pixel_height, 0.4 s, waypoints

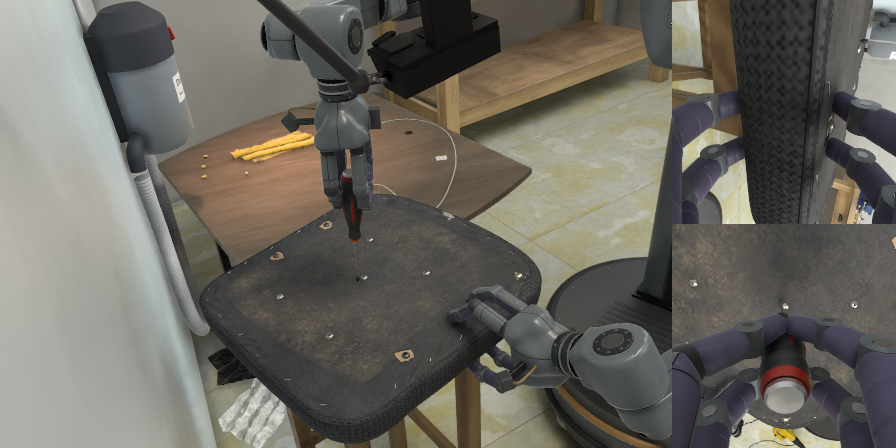R -42 509 856, -1 100 0, 13 0 99, 0, tips 24 -6 170, 22 10 173, -22 5 174, -22 -7 175. L 126 706 724, -55 43 72, -26 -90 34, 64, tips 22 46 175, 22 -37 175, -22 -37 175, -22 46 175. Camera 873, -7 54 84, 99 14 0

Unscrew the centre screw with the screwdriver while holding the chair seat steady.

R352202356500496498500t498519489i500463476m500460471r500542471 L473335166499500499485t500468492i500544483m500543483r500450483
